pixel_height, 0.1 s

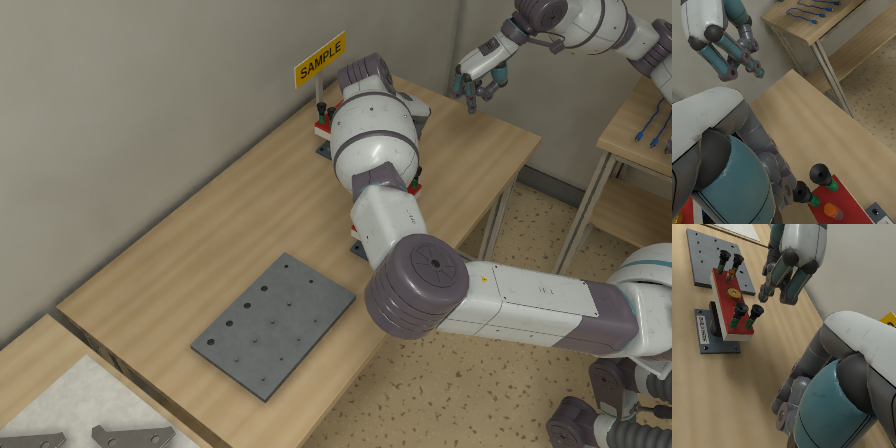R 309 886 1141, -2 100 -1, -97 -2 -24, 0, tips 29 54 100, 26 60 154, 9 55 93. L 144 903 1010, -3 100 0, -72 -2 -69, 0, tips 30 -55 100, 26 -61 154, 9 -55 93. Camera 1123, 0 75 66, 100 0 0

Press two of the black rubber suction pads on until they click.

R463113234498500509500t500501501i500499500m500500500 L398153225506491496500t500500500i500501500m500500500
